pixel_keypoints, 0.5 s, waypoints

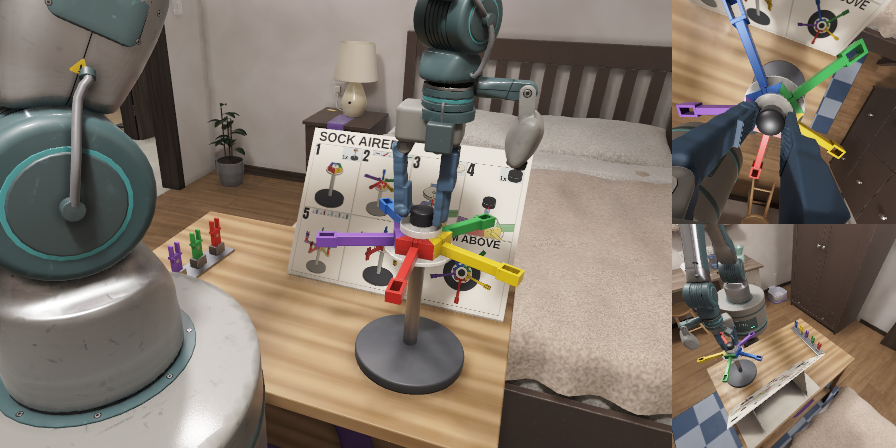R 135 -15 685, -2 89 45, 94 17 -30, 33. Camera 543, 1 -90 -44

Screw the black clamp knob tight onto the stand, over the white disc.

R605357496580478502611492488
